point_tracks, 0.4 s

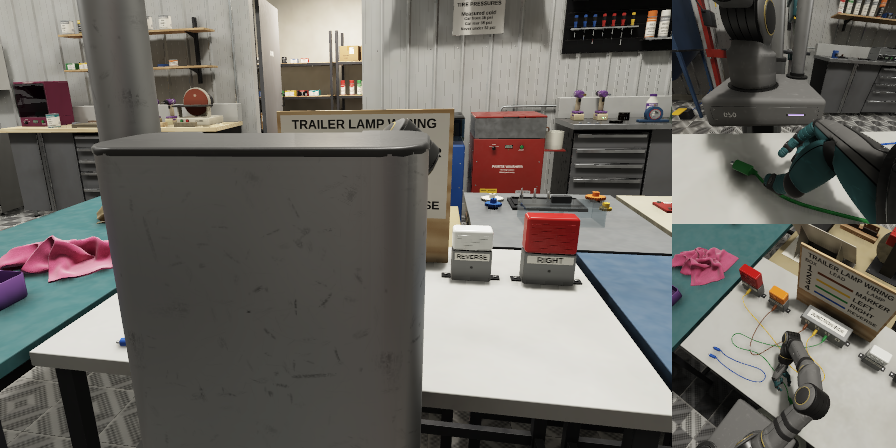R -5 164 877, 54 83 -15, -61 25 -75, 16, tips 12 19 104, 13 59 105, 6 37 62. Base. Camera 463, -3 -96 -29
0: (297.3, 257.9, 0.896)
1: (338.0, 309.5, 0.891)
2: (325.8, 317.4, 0.864)
3: (0.012, 0.019, 0.104)
4: (0.013, 0.059, 0.105)
5: (0.006, 0.037, 0.062)
base: (0.000, 0.000, 0.000)

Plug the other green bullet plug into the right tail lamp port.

0: (298.3, 260.4, 0.894)
1: (338.5, 312.9, 0.888)
2: (325.7, 320.7, 0.860)
3: (0.013, 0.019, 0.104)
5: (0.005, 0.037, 0.062)
